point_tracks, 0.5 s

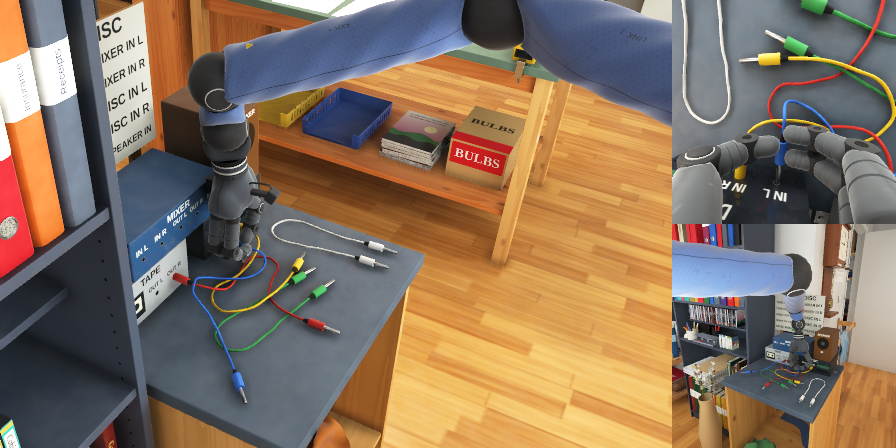R -175 44 1336, 2 76 66, -38 61 -69, 4, tips 0 -17 159, 15 9 160, -15 12 161. Base. Camera 873, 7 -80 -60
0: (233.5, 196.1, 1.257)
1: (243.7, 242.5, 1.344)
2: (237.5, 250.7, 1.327)
3: (0.000, -0.017, 0.159)
4: (0.015, 0.009, 0.160)
5: (-0.015, 0.012, 0.161)
base: (0.000, 0.000, 0.000)

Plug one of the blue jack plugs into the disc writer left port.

0: (228.5, 193.9, 1.260)
1: (237.1, 240.6, 1.346)
2: (231.9, 247.4, 1.332)
3: (0.000, -0.012, 0.157)
4: (0.015, 0.005, 0.158)
5: (-0.015, 0.008, 0.159)
